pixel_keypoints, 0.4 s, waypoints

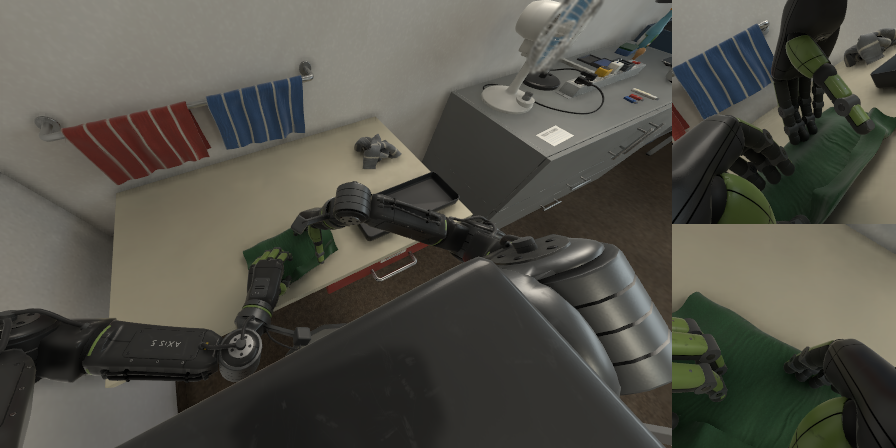R -72 54 591, -14 76 64, -60 -58 55, 96, tips 15 -11 124, 21 104 124, 4 105 125, -12 105 122, -28 103 103. L -123 114 568, 14 0 99, 5 100 0, 36, tips 15 -22 124, 21 -72 125, 4 -73 125, -13 -73 122, -28 -75 110. Base. Head -26 57. Camera 1348, 0 -54 -84

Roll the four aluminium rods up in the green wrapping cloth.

R475475507484551504461511505t500500500i500500500m500499500r498504498l500502500 L432595485453594488452556488t501507500i500500500m500500500r500500500l500500500 B500500500
